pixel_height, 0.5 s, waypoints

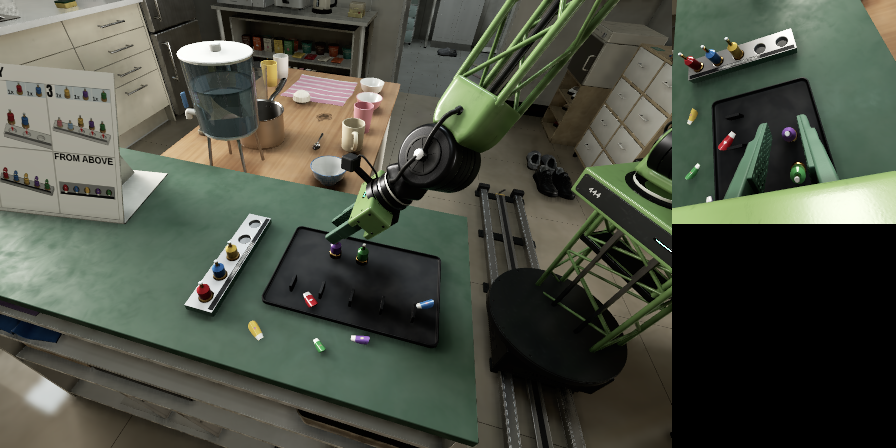R 13 429 427, -60 79 16, 27 0 96, 33. Base. Camera 497, 3 69 72, 100 -4 0

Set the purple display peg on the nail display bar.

R331247023500501500500 B500500500
